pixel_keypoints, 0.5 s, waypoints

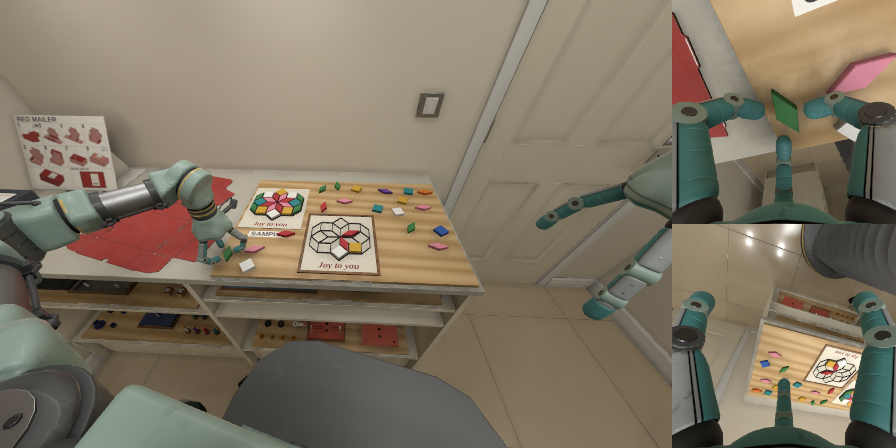R 337 50 280, 0 74 68, -96 -19 20, 142, tips 0 -82 147, 71 41 147, -71 41 147. L -319 83 649, 0 73 68, 99 -12 12, 44, tips 0 30 133, 25 -15 133, -25 -15 133. Base. Camera 525, 0 -73 -68

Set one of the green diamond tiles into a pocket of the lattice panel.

R868435499 L375497504400540502380543504t500493500i496503500m505503500 B500500500
